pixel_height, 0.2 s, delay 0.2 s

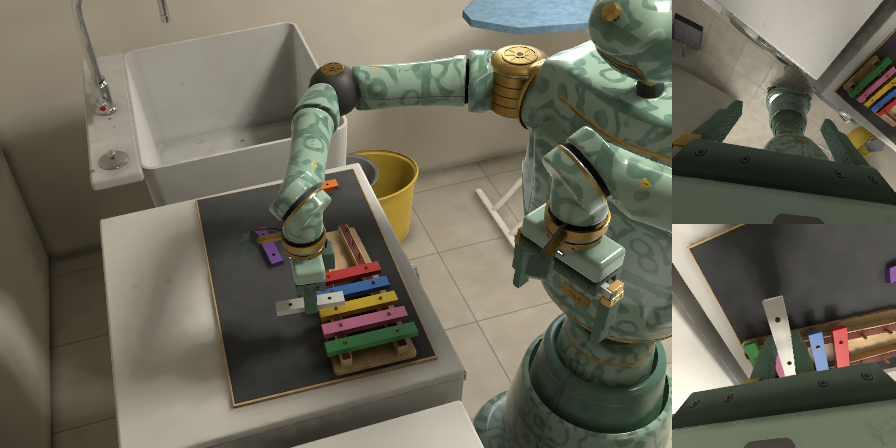R -98 958 873, -1 100 -1, -18 1 98, 22. L 234 728 641, 0 100 0, -62 0 79, 110. Base. Camera 1056, -4 67 74, 100 6 0

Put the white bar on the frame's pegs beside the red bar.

R330256096500494499478 L558302328500500500500 B500500500
